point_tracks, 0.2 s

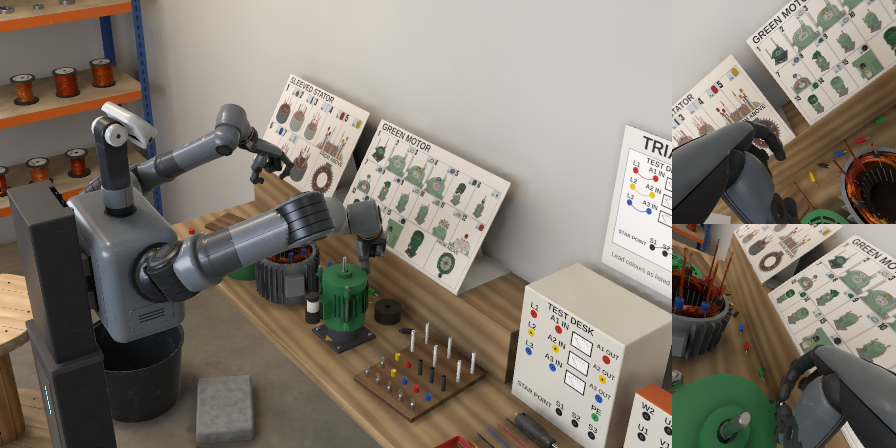R 79 104 2116, 0 88 47, 27 -46 85, 0, tips 17 35 108, 25 55 110, 6 45 64, -13 42 57. L -178 -118 2303, -1 88 48, -79 29 -54, 28, tips 17 -16 108, 27 -78 109, 6 -44 75, -13 -40 66. Base. Camera 1292, 0 -88 -48
0: (367.3, 222.5, 2.059)
1: (365.5, 266.6, 2.108)
2: (367.4, 262.6, 2.125)
3: (0.017, 0.035, 0.108)
4: (0.025, 0.055, 0.110)
5: (0.006, 0.045, 0.064)
6: (-0.013, 0.042, 0.057)
10: (268.5, 138.9, 2.245)
11: (262.5, 181.9, 2.289)
12: (277.2, 177.3, 2.316)
13: (0.017, -0.016, 0.108)
14: (0.027, -0.078, 0.109)
15: (0.006, -0.044, 0.075)
16: (-0.013, -0.040, 0.066)
base: (0.000, 0.000, 0.000)

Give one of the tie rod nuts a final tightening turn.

0: (367.4, 223.1, 2.059)
1: (364.6, 267.2, 2.107)
2: (368.4, 263.7, 2.123)
3: (0.021, 0.056, 0.095)
4: (0.023, 0.034, 0.094)
6: (-0.013, 0.042, 0.056)
10: (268.7, 138.9, 2.245)
11: (262.6, 182.0, 2.290)
12: (277.4, 177.3, 2.316)
15: (0.006, -0.044, 0.074)
16: (-0.013, -0.041, 0.066)
